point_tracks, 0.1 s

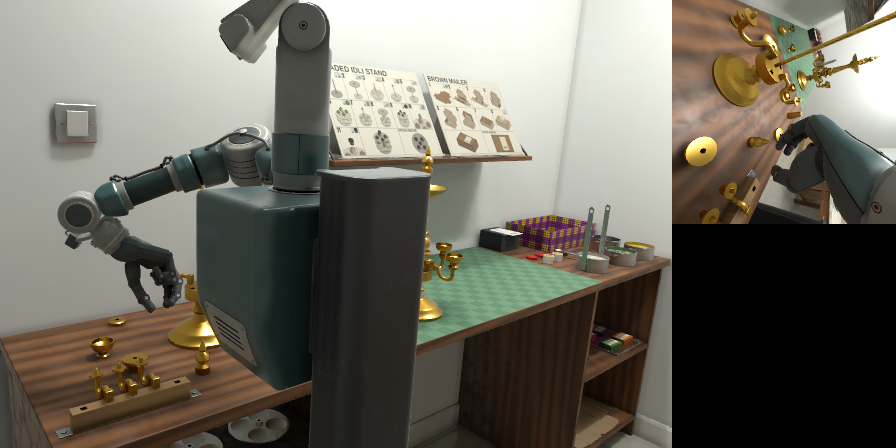R -339 152 1049, 32 94 -11, 65 -14 75, 22, tips 15 28 124, 24 65 125, 6 65 125, -10 40 65, -21 39 59. Base. Camera 534, 5 -98 -21
0: (140.9, 242.9, 1.062)
1: (148.8, 304.5, 1.033)
2: (168.4, 299.1, 1.065)
3: (0.015, 0.028, 0.124)
4: (0.024, 0.065, 0.125)
5: (0.006, 0.065, 0.125)
6: (-0.010, 0.040, 0.065)
7: (-0.021, 0.039, 0.059)
base: (0.000, 0.000, 0.000)

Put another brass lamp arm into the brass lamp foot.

0: (141.1, 261.1, 1.021)
1: (147.7, 325.9, 0.991)
2: (168.8, 319.9, 1.020)
4: (0.024, 0.064, 0.125)
6: (-0.010, 0.040, 0.066)
